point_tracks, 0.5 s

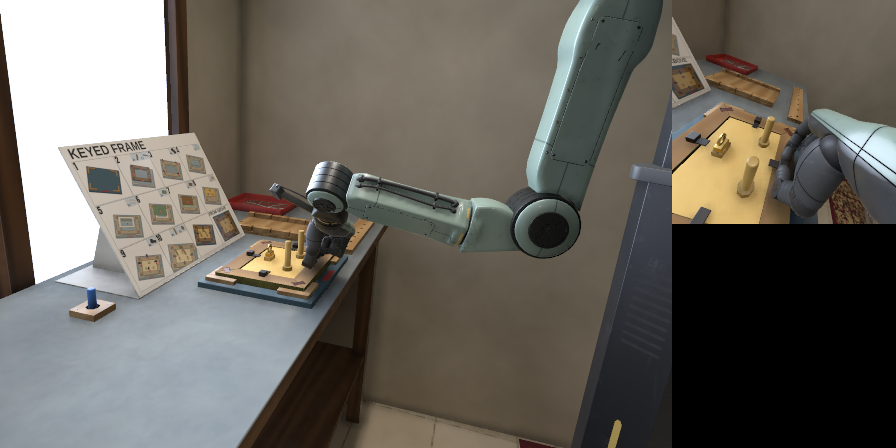R -47 84 961, -30 84 45, 39 -32 86, 2, tips 22 40 128, 25 68 131, 8 54 76, -14 52 67. Base. Camera 374, 7 -96 -28
0: (329.6, 214.8, 0.908)
1: (311.0, 263.9, 0.952)
2: (315.4, 259.9, 0.971)
3: (0.022, 0.040, 0.128)
4: (0.025, 0.068, 0.131)
5: (0.008, 0.054, 0.076)
6: (-0.014, 0.052, 0.067)
base: (0.000, 0.000, 0.000)

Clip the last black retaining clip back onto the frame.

0: (329.2, 217.4, 0.909)
1: (310.8, 266.1, 0.954)
2: (314.8, 262.4, 0.972)
3: (0.023, 0.046, 0.126)
4: (0.026, 0.062, 0.128)
5: (0.008, 0.053, 0.077)
